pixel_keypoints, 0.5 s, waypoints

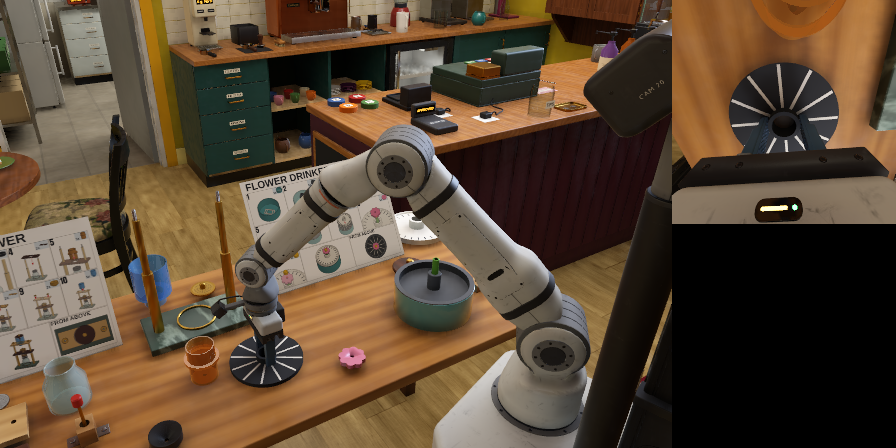R -152 278 1159, 1 88 48, -48 -41 77, 43. Base. Camera 818, -1 -88 -48

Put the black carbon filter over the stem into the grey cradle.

R431587480440667485430646479 B500500500
